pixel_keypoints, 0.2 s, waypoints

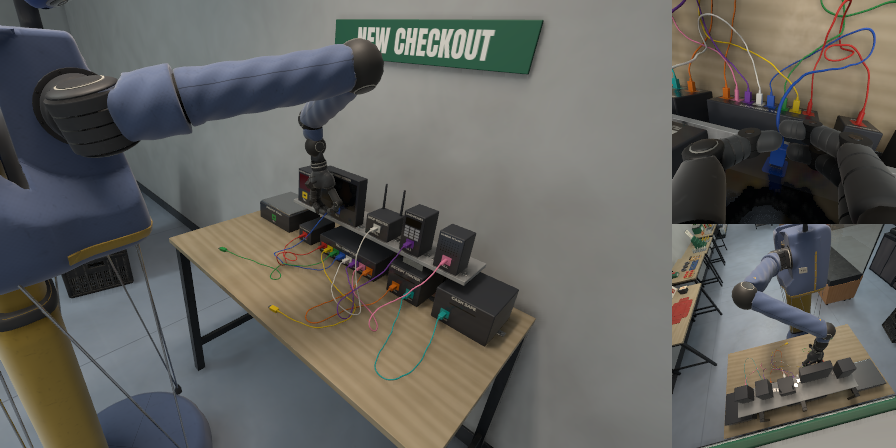R -32 -42 1376, 16 91 38, -75 -14 64, 0, tips 0 -14 158, 15 4 160, -15 14 161. Base. Camera 787, 6 -89 -45

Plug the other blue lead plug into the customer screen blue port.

R487438503495482504491481504t500511494i500492495m500489494 B500500500
